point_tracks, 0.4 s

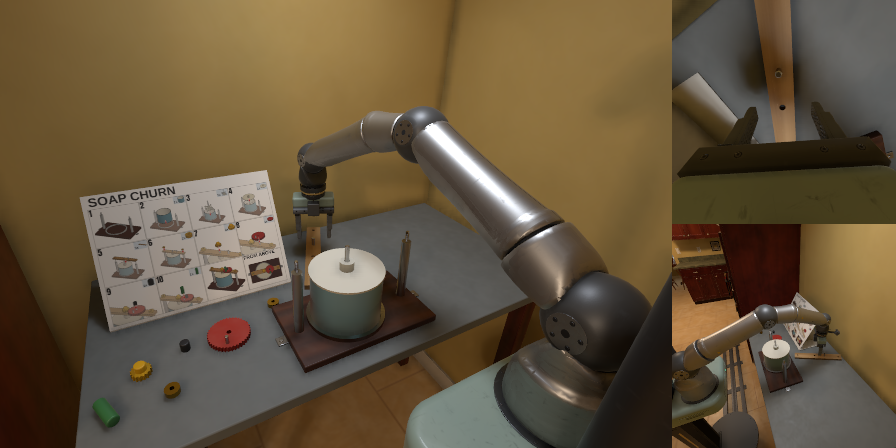R -62 27 1055, 0 89 46, 100 -2 5, 72. Camera 1401, 1 -88 -47
0: (312.3, 193.8, 0.999)
1: (297.1, 232.9, 1.052)
2: (329.4, 232.1, 1.057)

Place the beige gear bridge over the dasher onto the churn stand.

0: (311.5, 197.4, 1.013)
1: (296.4, 235.6, 1.067)
2: (328.3, 235.0, 1.071)
